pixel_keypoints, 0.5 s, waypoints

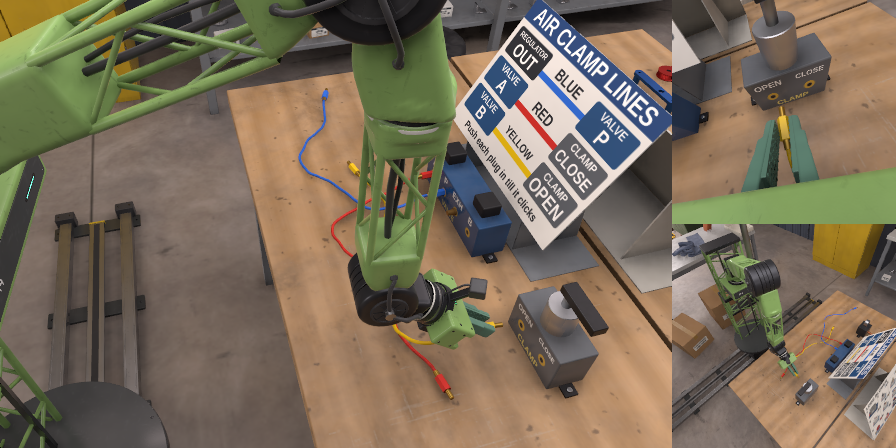R 251 167 947, 77 33 55, 17 72 -68, 14. Base. Camera 886, 0 -68 -73

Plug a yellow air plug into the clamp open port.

R607620502650635503655648513 B500500500
